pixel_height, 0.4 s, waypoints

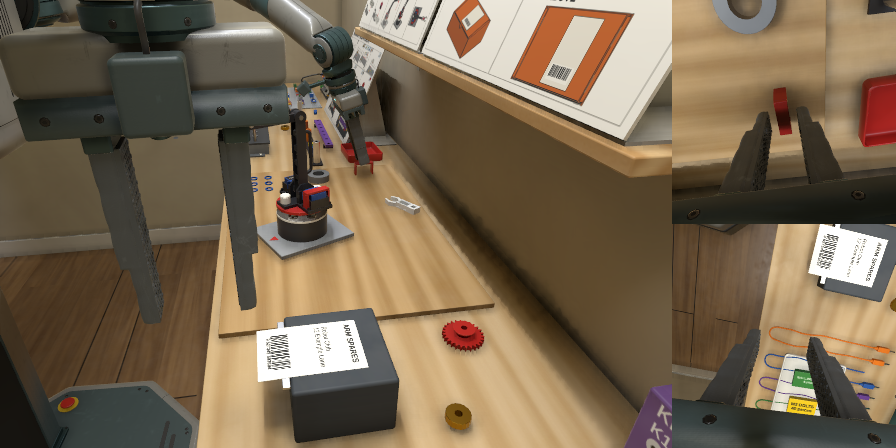R -93 188 252, 0 100 0, 97 0 23, 50. L 61 379 1048, 27 96 5, -20 0 98, 28. Camera 433, 0 47 88, 100 0 0

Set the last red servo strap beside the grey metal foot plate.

R199291245 L362161039500500500500
